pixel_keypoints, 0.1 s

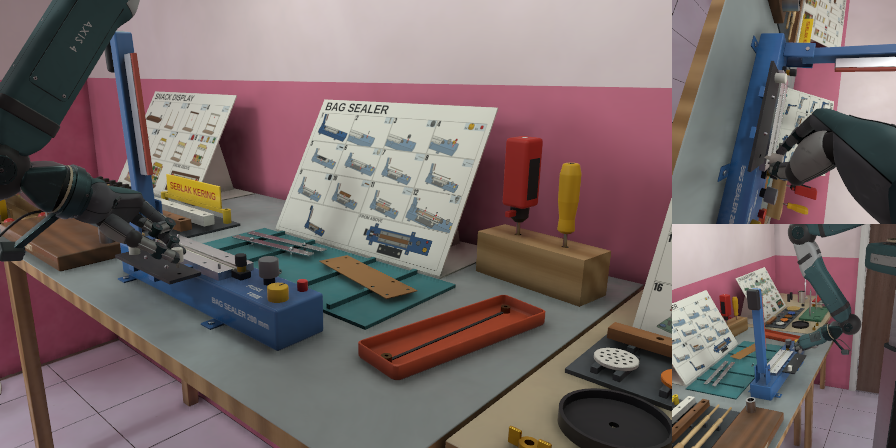R -219 36 784, 78 61 16, 6 -33 94, 4, tips 14 33 124, 16 59 125, 6 45 66. Base. Camera 1138, -1 -96 -26

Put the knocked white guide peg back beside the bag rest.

R263459502336546504341538499t500506498i501495499m500500500 B500500500
